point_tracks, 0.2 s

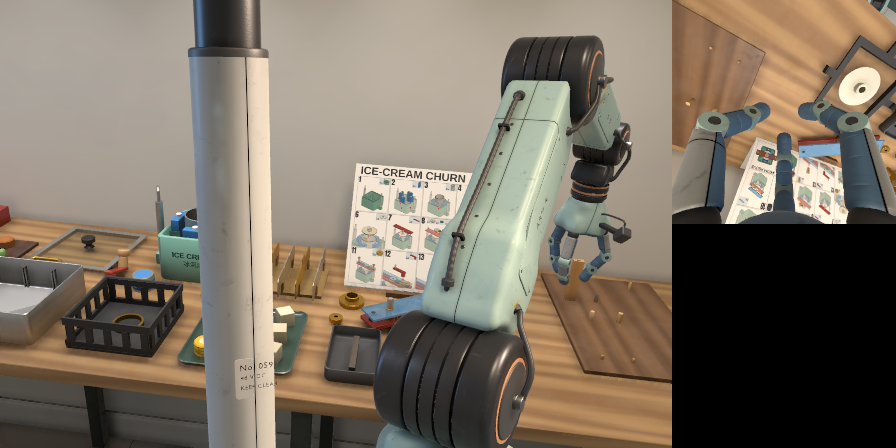R 435 90 1074, -5 92 39, -99 -11 12, 36, tips 0 -26 147, 22 13 146, -22 13 147. Base. Camera 679, 5 -92 -39
0: (583.0, 211.7, 1.027)
1: (584.3, 273.3, 1.070)
2: (553.3, 269.7, 1.077)
3: (0.000, -0.026, 0.147)
4: (0.022, 0.013, 0.146)
5: (-0.022, 0.013, 0.147)
base: (0.000, 0.000, 0.000)

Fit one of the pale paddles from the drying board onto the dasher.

0: (583.4, 211.9, 1.027)
1: (584.6, 273.5, 1.070)
2: (553.7, 269.9, 1.077)
base: (0.000, -0.035, 0.005)
